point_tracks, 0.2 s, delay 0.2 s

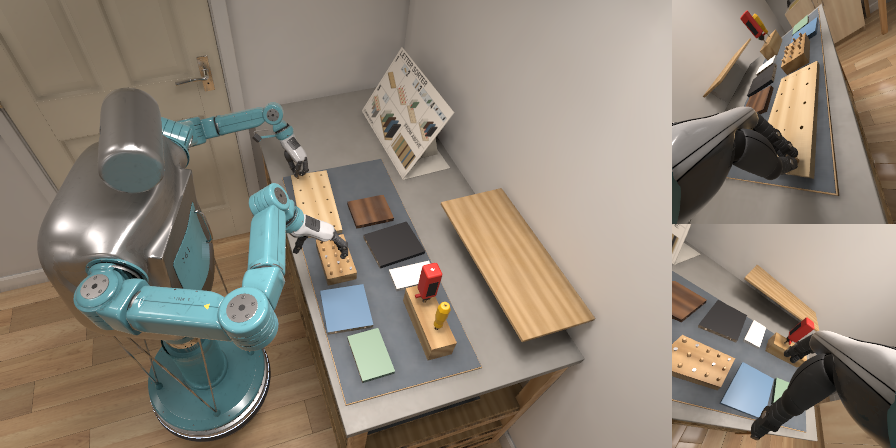R -42 67 1186, 0 63 78, 100 3 -2, 96, tips 15 -12 123, 21 106 124, 4 106 125. L -137 -181 1651, 0 63 77, -77 -50 40, 0, tips 15 -38 124, 24 -50 125, 7 -54 125. Base. Camera 1219, 0 -63 -78
0: (317.2, 219.3, 1.093)
1: (295.7, 248.8, 1.188)
2: (341.5, 250.2, 1.185)
3: (0.015, -0.012, 0.123)
4: (0.021, 0.106, 0.124)
5: (0.004, 0.106, 0.125)
10: (293.8, 145.5, 1.558)
11: (294.0, 170.2, 1.655)
12: (298.2, 172.8, 1.647)
13: (0.015, -0.038, 0.124)
14: (0.024, -0.050, 0.125)
15: (0.007, -0.054, 0.125)
base: (0.000, 0.000, 0.000)

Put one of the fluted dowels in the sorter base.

10: (293.9, 145.9, 1.559)
11: (294.0, 170.5, 1.656)
12: (298.2, 173.0, 1.648)
13: (0.016, -0.040, 0.124)
14: (0.023, -0.050, 0.126)
